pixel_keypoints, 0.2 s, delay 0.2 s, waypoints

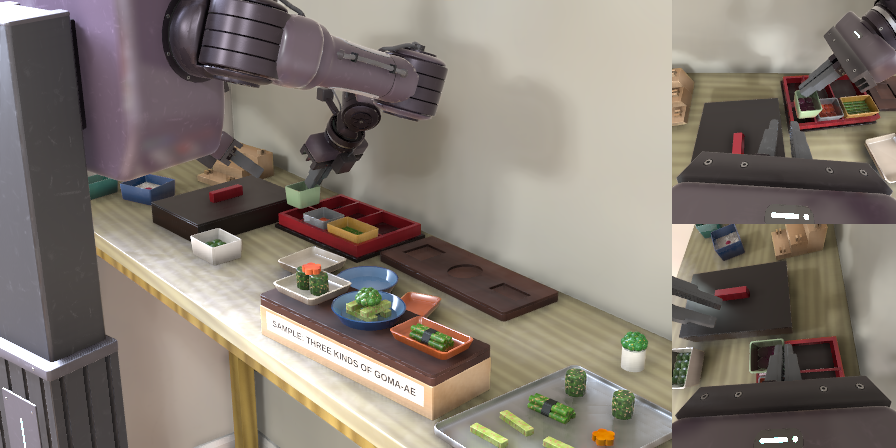R -41 -80 2003, -41 59 70, 77 -19 61, 2. L -153 -102 1982, 67 47 57, 48 31 -82, 17. Base. Camera 733, -3 -93 -36

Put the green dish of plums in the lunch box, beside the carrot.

R503384503473447504480445502 L368366500420420500412412500 B500501500
